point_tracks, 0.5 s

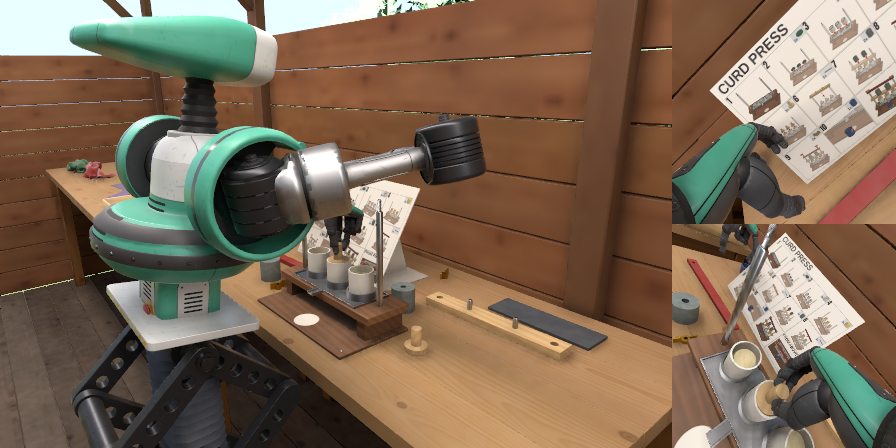R 6 53 1170, 1 95 31, 41 -29 87, 13, tips 15 31 124, 25 60 125, 6 58 125, -10 42 56, -22 42 51. L -128 -42 1563, 3 96 29, -88 16 -44, 69, tips 15 -5 125, 23 -89 125, 6 -89 126, -10 -40 66, -22 -39 59. Base. Camera 553, -3 -96 -28
0: (337.2, 196.6, 1.132)
1: (334.9, 247.7, 1.155)
2: (340.5, 243.1, 1.184)
3: (0.015, 0.031, 0.124)
4: (0.025, 0.060, 0.125)
5: (0.006, 0.058, 0.125)
6: (-0.010, 0.042, 0.056)
7: (-0.022, 0.042, 0.051)
10: (292.8, 172.4, 1.529)
11: (281.8, 211.8, 1.544)
12: (307.5, 207.7, 1.583)
13: (0.015, -0.005, 0.125)
14: (0.023, -0.089, 0.125)
15: (0.006, -0.089, 0.126)
16: (-0.010, -0.040, 0.066)
17: (-0.022, -0.039, 0.059)
base: (0.000, 0.000, 0.000)

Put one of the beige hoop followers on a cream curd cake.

0: (337.2, 198.2, 1.134)
1: (336.0, 248.3, 1.162)
2: (339.4, 245.4, 1.180)
3: (0.017, 0.044, 0.120)
4: (0.022, 0.052, 0.122)
5: (0.006, 0.054, 0.123)
6: (-0.011, 0.042, 0.056)
10: (291.6, 172.6, 1.534)
11: (280.6, 211.8, 1.549)
12: (306.3, 207.7, 1.588)
16: (-0.010, -0.040, 0.065)
17: (-0.021, -0.039, 0.059)
